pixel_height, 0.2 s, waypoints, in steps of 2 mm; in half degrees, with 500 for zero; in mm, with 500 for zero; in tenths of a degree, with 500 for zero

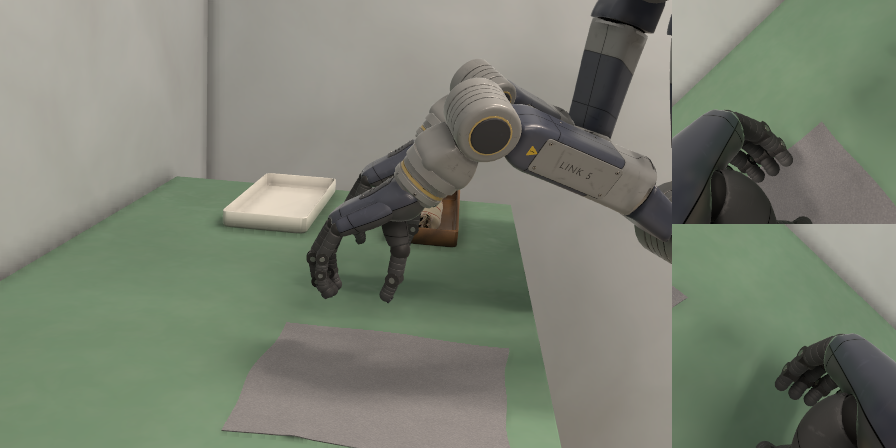R 81 315 1081, -3 100 -1, -100 -3 7, 46, tips 15 16 125, 21 77 125, 4 78 126, -12 78 121, -28 80 109. L 44 315 872, -2 100 4, 96 3 -27, 46, tips 15 -16 124, 21 -77 125, 4 -77 125, -12 -78 122, -27 -79 109. Base. Camera 1176, 1 27 96, 100 -5 0

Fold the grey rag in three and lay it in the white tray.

R374246429500500500501t500500500i500500500m500500500r500500500l500500500 L349303429499501500501t500500500m500500500r500500500l500500500 B500500500
